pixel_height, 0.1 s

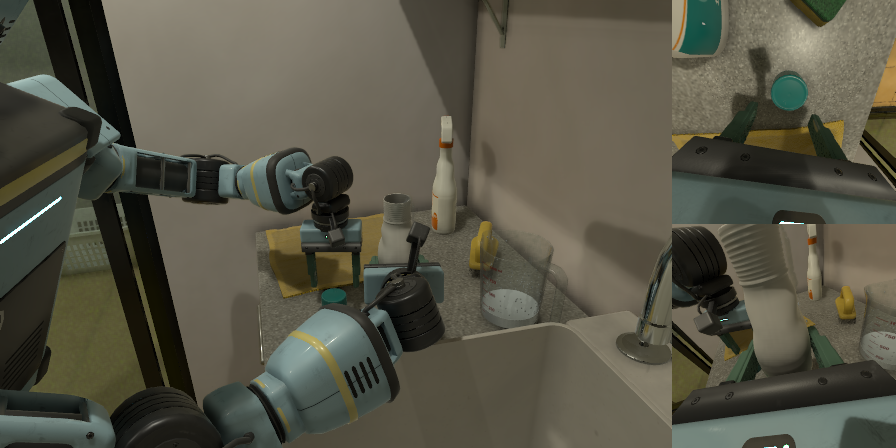R 77 403 702, 4 21 98, 100 0 -4, 64. L -32 503 824, 0 100 0, -99 0 10, 71. Camera 555, -3 42 91, 100 6 0

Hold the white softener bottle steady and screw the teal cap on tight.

R397262152500500500495 L334292031500500500500
